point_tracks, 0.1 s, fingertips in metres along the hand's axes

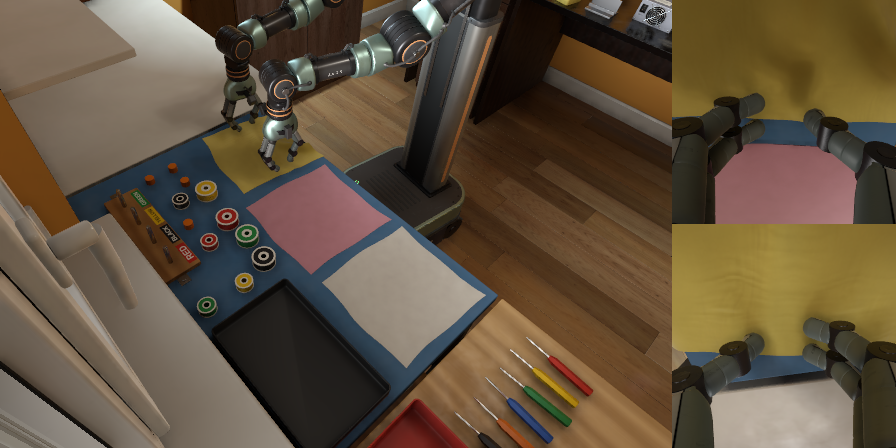R -261 -290 1282, -5 64 77, -81 43 -41, 30, tips 0 -24 145, 12 23 146, -12 22 146. L -139 -164 1165, -6 63 77, 81 -43 41, 30, tips 0 24 146, 12 -23 147, -12 -23 147. Base. Camera 837, 5 -63 -77
0: (238.6, 84.0, 1.190)
1: (251.0, 118.0, 1.293)
2: (235.4, 123.8, 1.272)
3 thumb: (0.000, -0.024, 0.145)
4 index: (0.012, 0.023, 0.146)
5 middle: (-0.012, 0.022, 0.146)
10: (279.3, 121.9, 1.072)
11: (289.4, 155.8, 1.175)
12: (272.7, 162.9, 1.154)
13 thumb: (0.000, 0.024, 0.146)
14 index: (0.012, -0.023, 0.147)
15 middle: (-0.012, -0.023, 0.147)
base: (0.000, 0.000, 0.000)

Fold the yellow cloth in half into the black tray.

0: (238.8, 84.9, 1.192)
1: (251.3, 118.7, 1.295)
2: (235.6, 124.6, 1.274)
5 middle: (-0.012, 0.023, 0.146)
10: (278.7, 122.1, 1.071)
11: (288.9, 156.0, 1.174)
12: (272.2, 163.2, 1.154)
13 thumb: (0.000, 0.025, 0.146)
